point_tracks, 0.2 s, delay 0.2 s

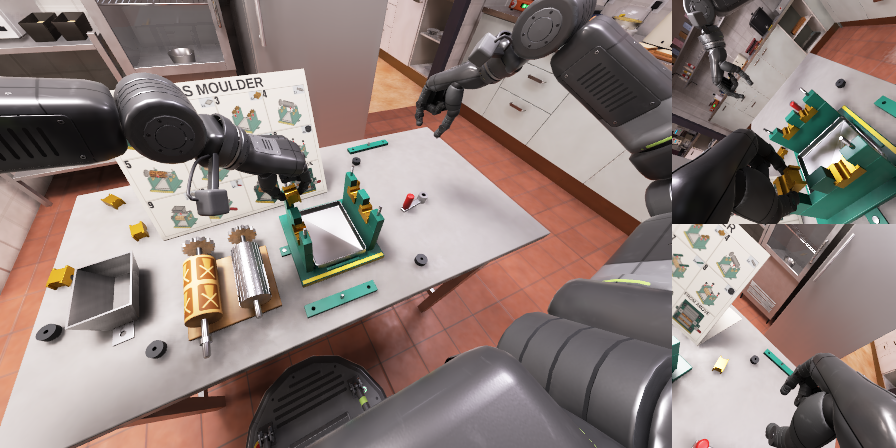R 209 -220 501, -6 60 80, -54 -69 48, 23, tips 15 20 125, 15 73 126, 6 44 74, -10 40 66, -21 40 59. L -86 -60 430, -2 38 92, -92 36 -17, 10, tips 15 -30 124, 16 -64 125, 6 -45 63, -11 -43 56, -22 -42 51. Base. Camera 1268, 6 -60 -80
0: (454.3, 61.5, 0.405)
1: (435.6, 129.3, 0.490)
2: (421.2, 120.0, 0.511)
3: (0.015, 0.020, 0.125)
4: (0.015, 0.073, 0.126)
5: (0.006, 0.044, 0.074)
6: (-0.010, 0.040, 0.066)
7: (-0.021, 0.040, 0.059)
10: (276.2, 148.1, 0.319)
11: (282.6, 194.1, 0.427)
12: (297.4, 188.9, 0.432)
13: (0.015, -0.030, 0.124)
14: (0.016, -0.064, 0.125)
15: (0.006, -0.045, 0.063)
16: (-0.011, -0.043, 0.056)
17: (-0.022, -0.042, 0.051)
base: (0.000, 0.000, 0.000)

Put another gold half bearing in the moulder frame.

0: (454.3, 61.5, 0.405)
1: (435.7, 129.4, 0.490)
2: (421.1, 120.0, 0.511)
7: (-0.022, 0.040, 0.059)
10: (272.5, 149.3, 0.319)
11: (282.1, 194.2, 0.428)
12: (292.1, 190.6, 0.431)
13: (0.016, -0.044, 0.121)
14: (0.017, -0.051, 0.121)
16: (-0.011, -0.044, 0.055)
17: (-0.021, -0.041, 0.051)
